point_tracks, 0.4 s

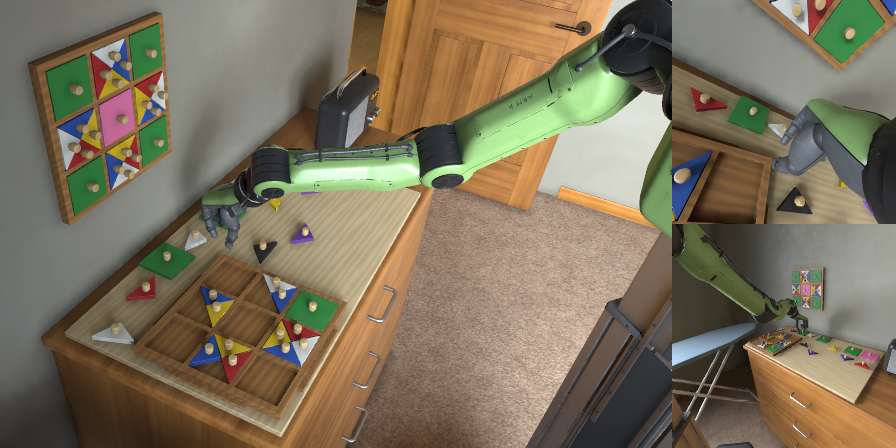R -220 24 1115, -11 77 63, -79 -46 42, 13, tips 15 27 125, 15 66 126, 6 44 74, -10 40 66. Base. Camera 802, 11 -78 -61
0: (219.5, 184.7, 1.040)
1: (226.3, 239.6, 1.108)
2: (214.1, 231.6, 1.122)
3: (0.015, 0.027, 0.125)
4: (0.015, 0.066, 0.126)
5: (0.006, 0.044, 0.074)
6: (-0.010, 0.040, 0.066)
base: (0.000, 0.000, 0.000)

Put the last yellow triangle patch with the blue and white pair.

0: (221.0, 182.8, 1.044)
1: (227.2, 237.6, 1.113)
2: (215.3, 229.4, 1.127)
3: (0.015, 0.026, 0.125)
